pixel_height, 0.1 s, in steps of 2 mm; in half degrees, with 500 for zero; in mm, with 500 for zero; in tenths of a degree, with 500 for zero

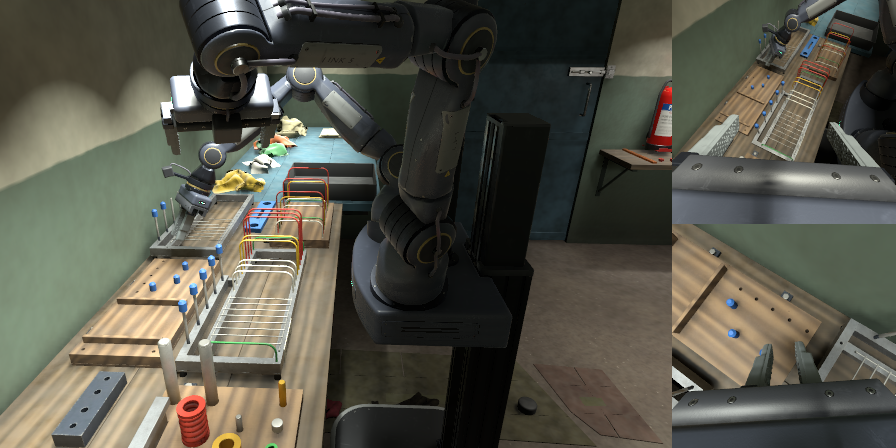R -409 480 1052, -41 86 -29, -58 0 81, 27. L -158 137 609, -25 64 72, 94 0 33, 110. Base. Camera 1445, 0 39 92, 100 0 0

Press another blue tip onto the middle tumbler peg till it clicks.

R181246470500487500500 L221140654 B500500500
